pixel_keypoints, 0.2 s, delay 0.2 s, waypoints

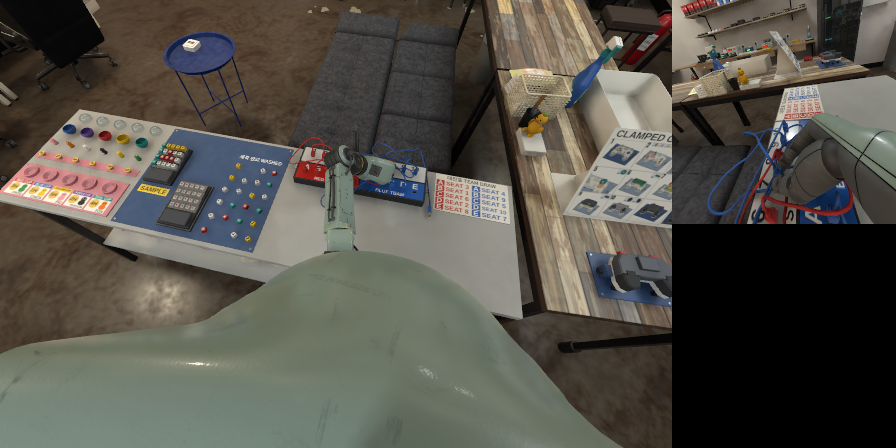R 169 -217 989, 17 -27 95, 92 38 -6, 2, tips 18 40 149, 22 67 151, 8 54 75, -14 52 68. Base. Camera 847, 0 -47 -88

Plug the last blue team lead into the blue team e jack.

R543417494543412495545414495t504523492i504477491m500500500r500500499 B500500500
